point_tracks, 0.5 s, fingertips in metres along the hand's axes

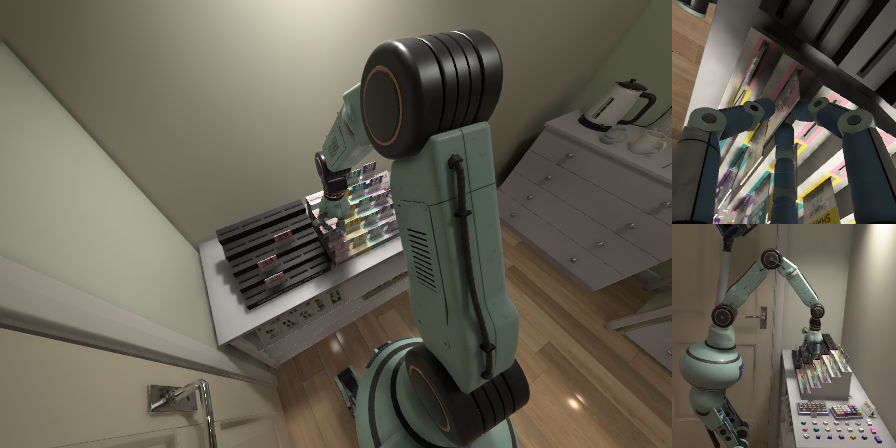R -1 15 750, 3 66 75, -49 -65 58, 16, tips 0 -17 147, 13 9 146, -13 8 146. Base. Head -29 52. Camera 1525, 0 -62 -79
0: (333.5, 201.1, 0.660)
1: (337.3, 231.1, 0.740)
2: (332.0, 223.9, 0.761)
3 thumb: (0.000, -0.017, 0.147)
4 index: (0.013, 0.009, 0.146)
5 middle: (-0.013, 0.008, 0.146)
base: (0.000, 0.000, 0.000)
head: (-0.503, 0.904)

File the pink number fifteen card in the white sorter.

0: (333.5, 197.7, 0.649)
1: (337.6, 228.8, 0.728)
2: (331.8, 221.1, 0.751)
3 thumb: (0.000, -0.018, 0.147)
4 index: (0.015, 0.009, 0.146)
5 middle: (-0.015, 0.009, 0.146)
head: (-0.502, 0.904)
